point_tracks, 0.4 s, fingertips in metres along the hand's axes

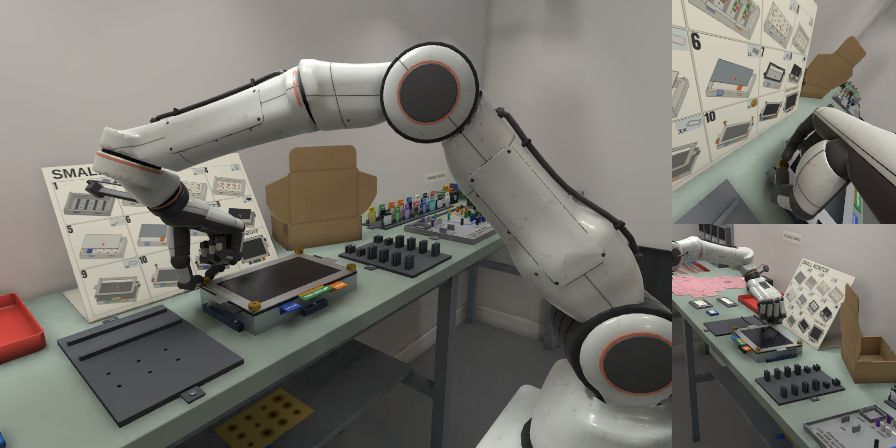R -247 115 762, 3 96 29, 40 -28 87, 4, tips 24 48 155, 25 83 156, 9 64 89, -15 61 80, -31 59 72. Base. Camera 339, -2 -97 -25
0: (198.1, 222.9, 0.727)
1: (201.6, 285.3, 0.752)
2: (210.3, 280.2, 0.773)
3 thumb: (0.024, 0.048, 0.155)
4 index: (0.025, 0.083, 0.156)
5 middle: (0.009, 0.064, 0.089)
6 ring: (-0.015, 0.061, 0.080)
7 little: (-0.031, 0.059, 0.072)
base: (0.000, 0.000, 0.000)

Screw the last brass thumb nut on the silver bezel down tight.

0: (196.3, 223.3, 0.728)
1: (200.6, 285.0, 0.755)
2: (210.8, 281.9, 0.767)
3 thumb: (0.025, 0.051, 0.154)
4 index: (0.026, 0.080, 0.155)
6 ring: (-0.015, 0.061, 0.079)
